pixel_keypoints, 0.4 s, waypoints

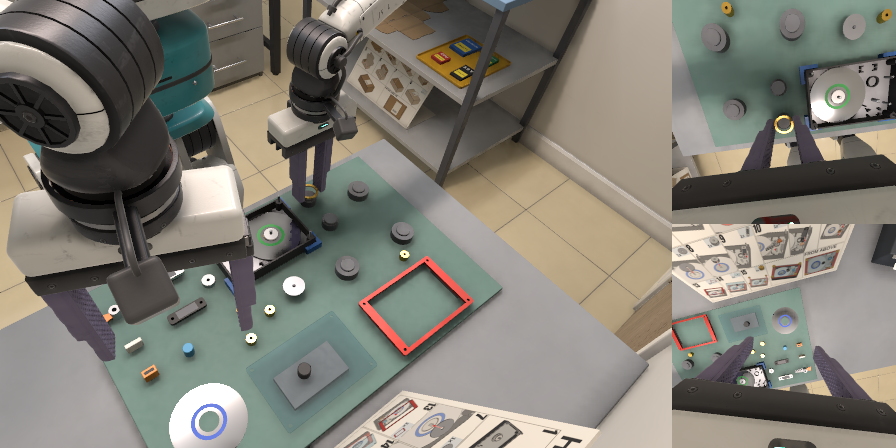R -139 90 412, -9 62 78, -96 17 -24, 105. L -46 -61 800, -8 62 78, -78 45 -44, 32. Base. Camera 634, 9 -62 -78

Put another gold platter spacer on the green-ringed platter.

R310532499 L458365436446455449468446438 B500500500
